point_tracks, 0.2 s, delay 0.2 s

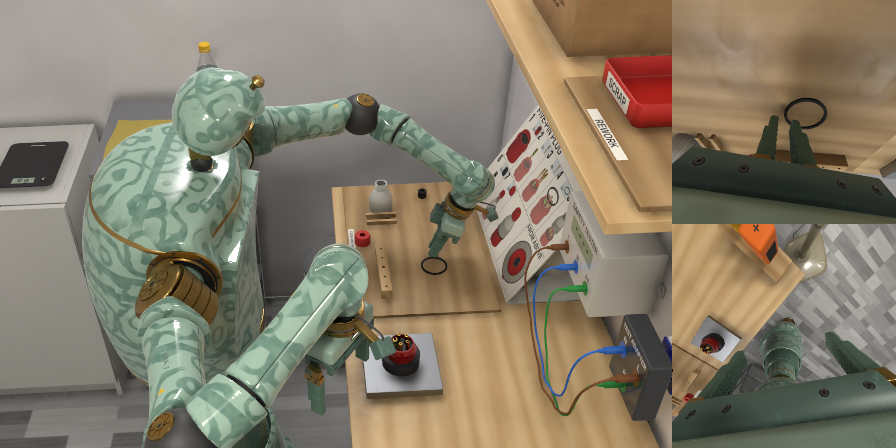R 8 230 1157, 2 78 63, -55 53 -64, 110. L 228 56 1802, -33 71 62, -14 62 -77, 17. Base. Camera 1216, -2 -78 -63
0: (338.7, 321.1, 1.081)
1: (362.9, 349.5, 1.198)
2: (315.4, 407.1, 1.115)
10: (455.0, 209.9, 1.727)
11: (432.8, 252.2, 1.787)
12: (433.5, 242.0, 1.816)
base: (0.000, 0.000, 0.000)

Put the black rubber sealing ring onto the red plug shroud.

0: (338.8, 321.3, 1.081)
1: (363.0, 349.7, 1.198)
2: (315.5, 407.3, 1.115)
10: (454.3, 215.0, 1.737)
11: (432.3, 256.9, 1.797)
12: (433.0, 246.7, 1.826)
